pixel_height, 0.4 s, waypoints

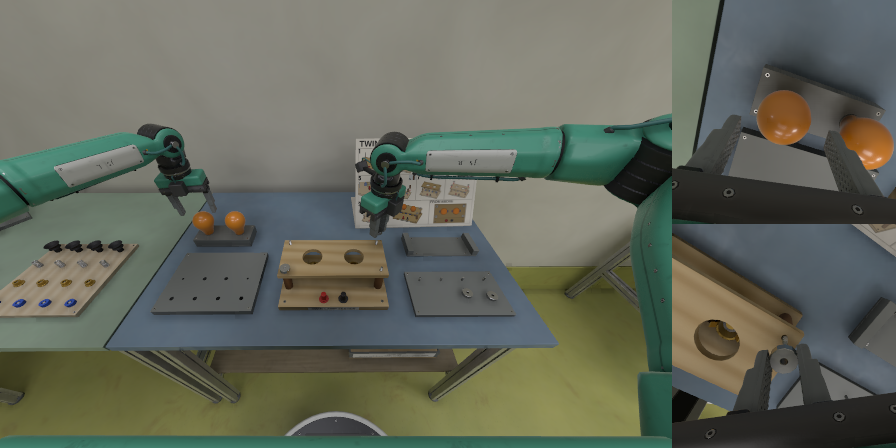R 112 409 428, 0 100 0, 74 0 67, 24. L -417 423 529, 0 100 0, 99 0 17, 79. Base. Head 0 42. Camera 553, 0 67 74, 100 0 0

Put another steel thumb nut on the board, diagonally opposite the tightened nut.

R378229140500500500484 L197208130500500500500 B500500500 E499500
